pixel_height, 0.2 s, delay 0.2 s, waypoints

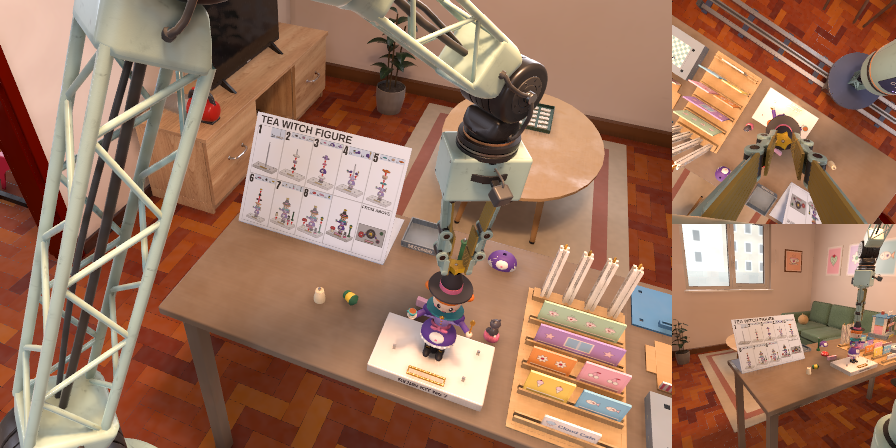R 233 653 652, 0 100 0, -100 0 -5, 29. Camera 956, 2 66 75, 100 -3 0

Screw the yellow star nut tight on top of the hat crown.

R456258303500574500490
